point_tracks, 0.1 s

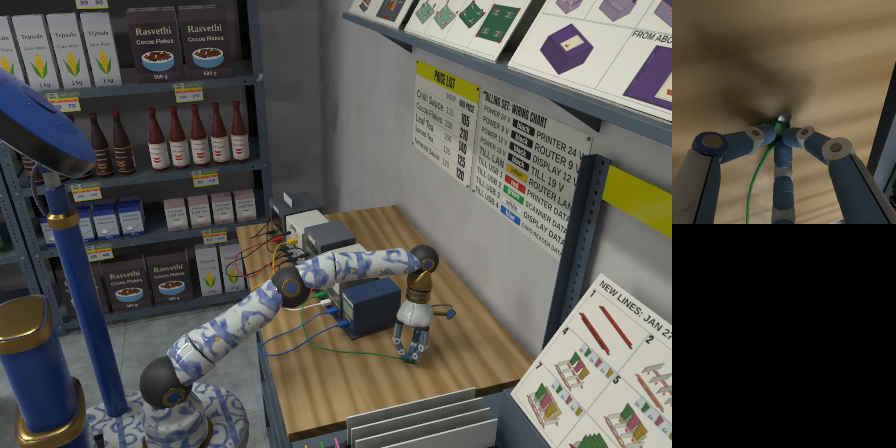R 186 329 1340, -9 97 24, -41 18 -89, 6, tips 0 -18 145, 7 3 146, -7 3 146. Base. Camera 1790, -2 -89 -46
0: (415.2, 309.4, 1.311)
1: (410.5, 351.4, 1.352)
2: (407.6, 355.7, 1.328)
3: (0.000, -0.018, 0.145)
4: (0.007, 0.003, 0.146)
5: (-0.007, 0.003, 0.146)
base: (0.000, 0.000, 0.000)

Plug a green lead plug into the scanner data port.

0: (414.5, 311.3, 1.304)
1: (410.7, 351.3, 1.353)
2: (407.9, 356.0, 1.332)
3: (0.000, -0.013, 0.147)
4: (0.007, 0.004, 0.146)
5: (-0.007, 0.004, 0.147)
